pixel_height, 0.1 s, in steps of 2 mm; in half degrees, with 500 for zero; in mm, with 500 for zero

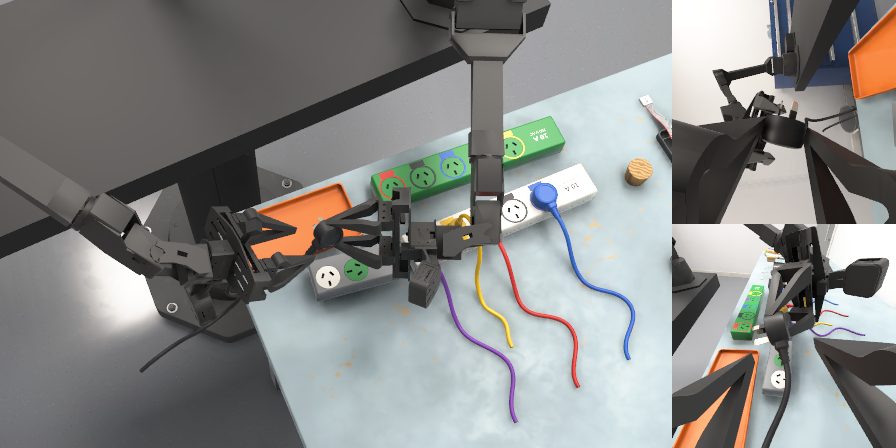R -29 1120 487, 85 45 28, 44 -31 -84, 57. L 25 1127 510, -100 9 4, 7 95 -30, 36. Camera 2094, 2 91 42, 100 -2 0

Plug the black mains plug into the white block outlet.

R280245495501502502509 L342225491492492488490
